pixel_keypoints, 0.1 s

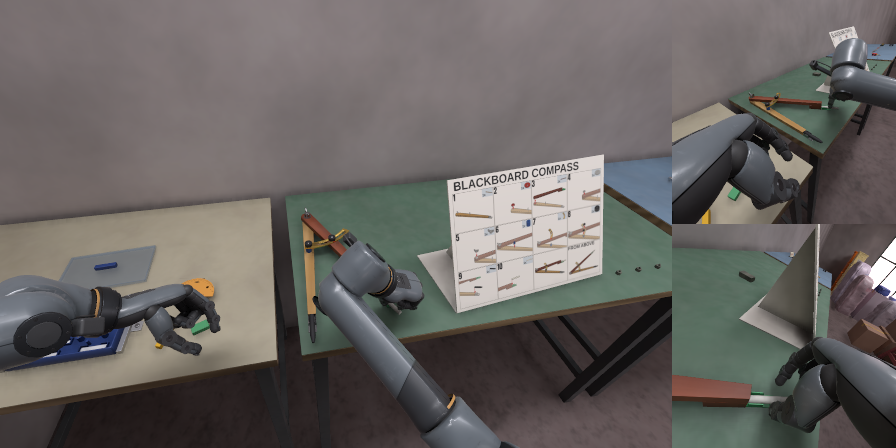R 130 169 705, -6 63 78, 98 -11 17, 11, tips 17 27 124, 25 65 125, 6 44 75, -13 41 67. L -220 183 514, 48 77 42, -34 60 -72, 12, tips 17 -26 124, 25 -66 125, 6 -44 75, -13 -40 66. Base. Head -10 39. Camera 611, 0 -77 -64

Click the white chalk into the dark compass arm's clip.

R571578498550619498566615499t500500500i500500500m500500500r500500500 L313589500358679496373650503t500500500i500499500m500500500r500500500 B500500500 E500500
